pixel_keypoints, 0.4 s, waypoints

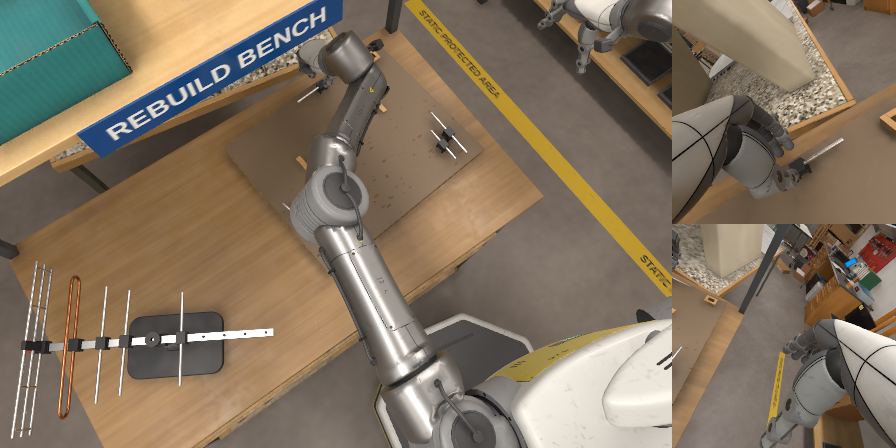R 443 -348 975, 0 30 95, -39 -88 28, 104, tips 9 -10 133, 25 112 135, 7 113 135, -11 113 131. L -36 -351 1188, 0 31 95, 64 73 -23, 25, tips 15 -30 134, 26 -71 135, 7 -71 136, -11 -44 71. Base. Camera 1098, 0 -30 -95

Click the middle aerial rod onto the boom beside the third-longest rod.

R754167500740271500708198500 L484241519491298517478276518t499500500i500500500m500500500r500500500
